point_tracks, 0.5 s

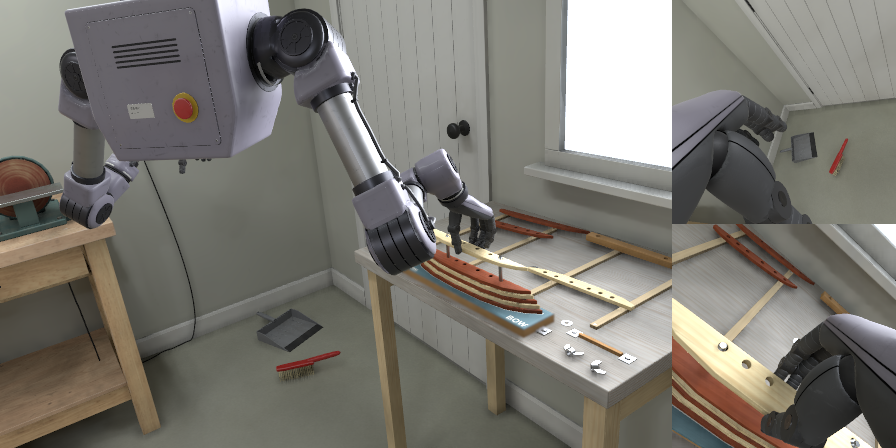R 298 48 1286, 5 94 33, 84 -22 50, 31, tips 15 22 124, 22 67 126, 5 67 125, -13 67 122, -31 61 109. L -402 -173 1601, 13 92 37, -35 39 -85, 96, tips 15 12 123, 26 -105 124, 5 -106 125, -16 -106 122, -39 -100 104. Base. Camera 661, -13 -92 -36
0: (467.3, 193.7, 1.247)
1: (457.8, 247.0, 1.273)
2: (473.9, 241.7, 1.299)
3: (0.015, 0.022, 0.124)
4: (0.022, 0.067, 0.126)
5: (0.005, 0.067, 0.125)
6: (-0.013, 0.067, 0.122)
7: (-0.031, 0.061, 0.109)
10: (183.8, 120.3, 1.557)
11: (181.4, 168.4, 1.552)
12: (204.5, 156.2, 1.651)
13: (0.015, 0.012, 0.123)
14: (0.026, -0.105, 0.124)
15: (0.005, -0.106, 0.125)
16: (-0.016, -0.106, 0.122)
17: (-0.039, -0.100, 0.104)
base: (0.000, 0.000, 0.000)

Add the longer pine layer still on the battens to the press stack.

0: (465.1, 207.4, 1.255)
1: (460.3, 258.9, 1.288)
2: (471.6, 254.2, 1.306)
3: (0.021, 0.068, 0.103)
4: (0.020, 0.040, 0.115)
5: (0.005, 0.055, 0.120)
6: (-0.012, 0.060, 0.120)
7: (-0.031, 0.062, 0.109)
10: (183.9, 120.3, 1.558)
11: (181.6, 168.3, 1.552)
12: (204.6, 156.2, 1.651)
17: (-0.040, -0.100, 0.104)
